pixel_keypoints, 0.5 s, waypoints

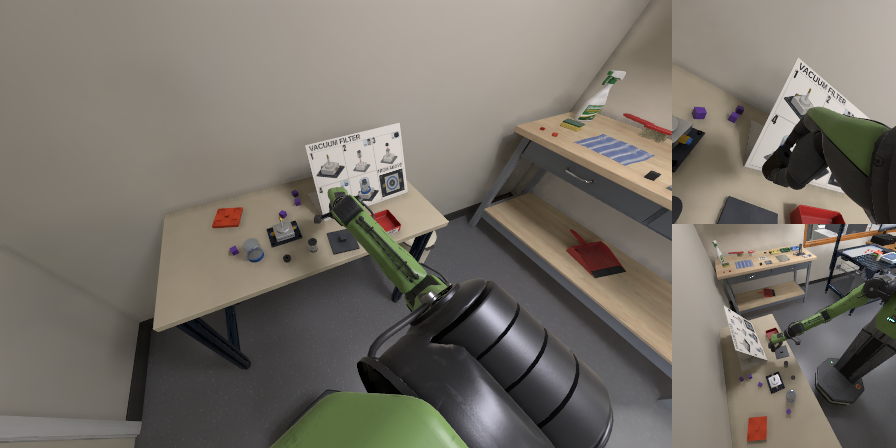R -8 -53 818, -5 38 92, -14 -92 37, 16, tips 15 25 124, 15 67 125, 6 45 63, -10 43 56. Head -38 48. Camera 1544, 0 -67 -74

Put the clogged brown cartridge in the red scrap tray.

R549454546546483540546477533t501515496i502487496m500500500r500500500 E501500
